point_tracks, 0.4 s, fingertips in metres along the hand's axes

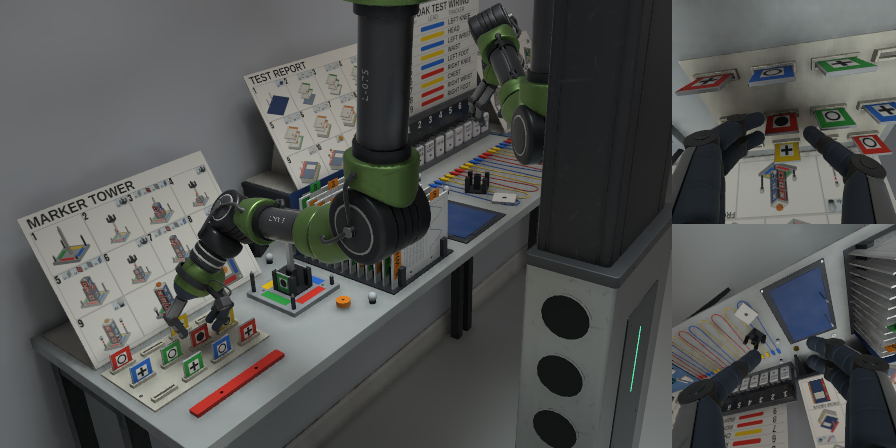R 355 -250 1534, -9 75 65, -86 27 -43, 49, tips 0 -34 145, 12 33 146, -12 33 146. L -251 185 1220, -14 80 59, -80 26 -54, 42, tips 0 30 145, 12 -29 147, -12 -29 147. Base. Camera 715, -6 -90 -43
0: (503.1, 66.6, 1.456)
1: (501.2, 111.0, 1.549)
2: (478.2, 117.0, 1.519)
3 thumb: (0.000, -0.034, 0.145)
4 index: (0.012, 0.033, 0.146)
5 middle: (-0.012, 0.033, 0.146)
10: (198.7, 275.0, 1.150)
11: (182.0, 330.5, 1.203)
12: (212.8, 318.8, 1.237)
13 thumb: (0.000, 0.030, 0.145)
14 index: (0.012, -0.029, 0.147)
15 middle: (-0.012, -0.029, 0.147)
base: (0.000, 0.000, 0.000)

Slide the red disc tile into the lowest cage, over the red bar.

0: (503.0, 66.5, 1.456)
1: (501.2, 111.0, 1.549)
2: (478.1, 117.0, 1.519)
4 index: (0.012, 0.032, 0.146)
5 middle: (-0.012, 0.032, 0.146)
10: (199.9, 279.5, 1.154)
11: (184.8, 333.8, 1.209)
12: (212.2, 323.3, 1.239)
13 thumb: (0.000, 0.027, 0.146)
14 index: (0.012, -0.025, 0.147)
15 middle: (-0.012, -0.024, 0.147)
